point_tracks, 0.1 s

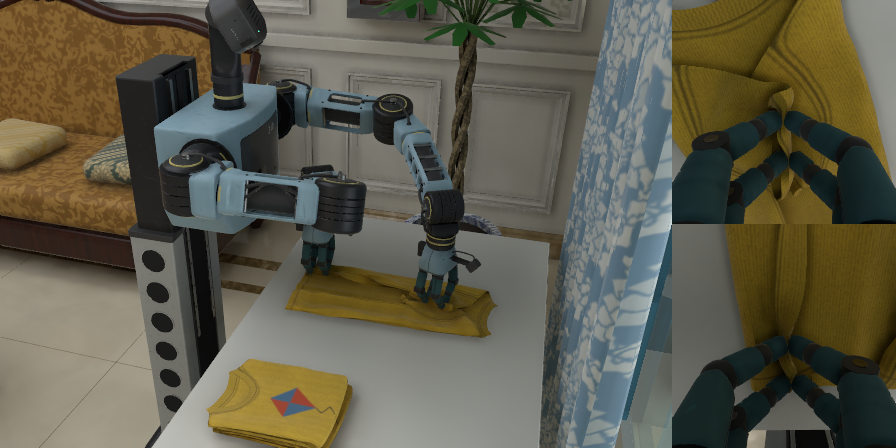R -39 100 1582, 0 88 47, -29 45 -84, 0, tips 18 -3 131, 19 9 131, -19 14 131, -19 -1 131. L 214 159 1454, 0 88 47, -62 37 -69, 0, tips 19 7 131, 19 -9 132, -19 -3 131, -19 11 130. Base. Camera 1623, 0 -88 -47
0: (317.7, 220.3, 1.525)
1: (319.6, 263.6, 1.590)
2: (316.9, 267.9, 1.573)
3: (0.018, -0.003, 0.131)
4: (0.019, 0.009, 0.131)
5: (-0.019, 0.014, 0.131)
6: (-0.019, -0.001, 0.131)
10: (438.8, 248.9, 1.397)
11: (432.2, 299.3, 1.447)
12: (437.1, 295.1, 1.461)
13: (0.019, 0.007, 0.131)
14: (0.019, -0.009, 0.132)
15: (-0.019, -0.003, 0.131)
16: (-0.019, 0.011, 0.130)
base: (0.000, 0.000, 0.000)

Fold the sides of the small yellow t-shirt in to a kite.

0: (317.7, 220.4, 1.525)
1: (320.6, 262.1, 1.597)
2: (315.8, 269.8, 1.567)
3: (0.018, -0.020, 0.130)
4: (0.019, 0.019, 0.131)
5: (-0.019, 0.019, 0.130)
6: (-0.019, -0.020, 0.131)
10: (438.8, 248.9, 1.397)
11: (430.3, 300.9, 1.442)
12: (438.9, 293.6, 1.466)
13: (0.018, 0.020, 0.131)
14: (0.019, -0.020, 0.131)
15: (-0.019, -0.020, 0.131)
16: (-0.019, 0.020, 0.131)
